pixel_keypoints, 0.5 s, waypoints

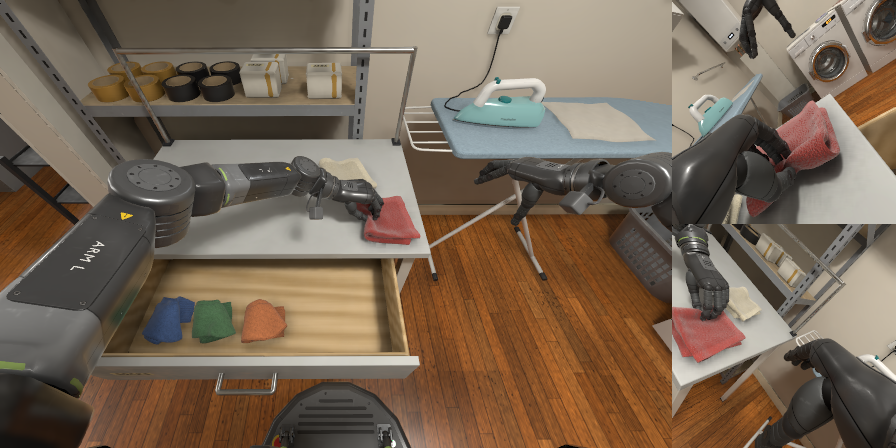R 354 -55 578, -12 45 89, -46 -82 35, 96, tips 16 -12 123, 21 104 125, 4 106 125, -13 107 121, -28 104 103. L 89 -20 716, 36 56 75, -93 31 22, 8, tips 15 -38 123, 21 -61 125, 4 -61 125, -12 -57 122, -28 -57 109. Base. Head 0 49. Camera 1386, 0 -63 -77

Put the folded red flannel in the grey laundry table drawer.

R704408500t500500500i500502500m500500500r500500500l500501500 L499390322515452342522448342t501489496i500509497m500505498r500501500l500500500 B500500500
